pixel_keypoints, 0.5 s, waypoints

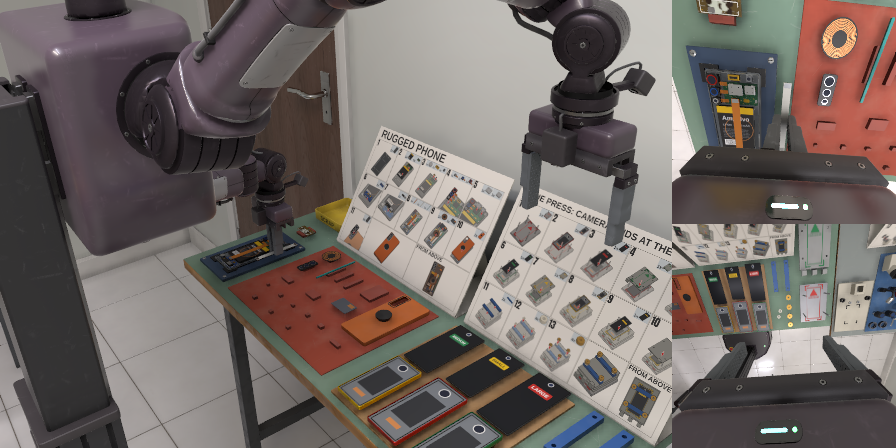R 276 -11 811, 5 88 47, 57 36 -74, 110. L -139 55 1602, 5 88 47, 57 36 -74, 9. Base. Camera 838, -6 -88 -47

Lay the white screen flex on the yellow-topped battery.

R743339501689458500779514500 L410464522418533523414528519 B500500500
